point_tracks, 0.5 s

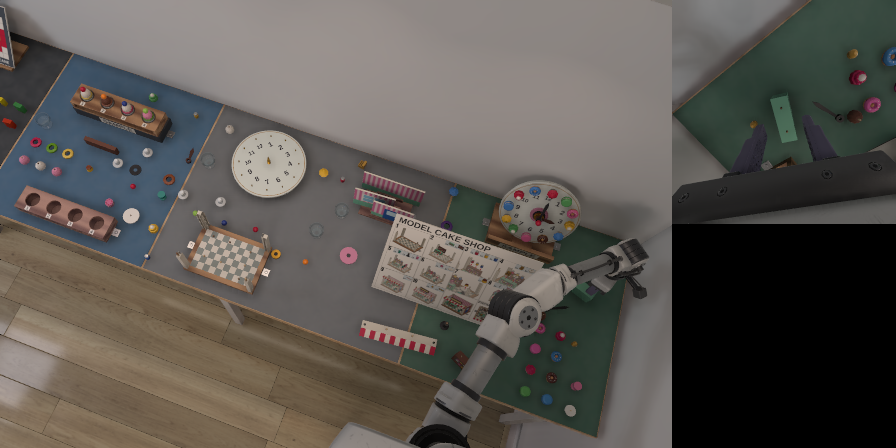R 721 165 1602, 4 41 91, -66 70 -28, 47. Base. Camera 1643, 3 -35 -94
0: (612.3, 268.1, 1.492)
1: (601.7, 274.0, 1.611)
2: (588.7, 291.6, 1.592)
base: (0.000, 0.000, 0.000)

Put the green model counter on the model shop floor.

0: (611.6, 268.7, 1.499)
1: (597.3, 271.6, 1.621)
2: (584.3, 289.1, 1.602)
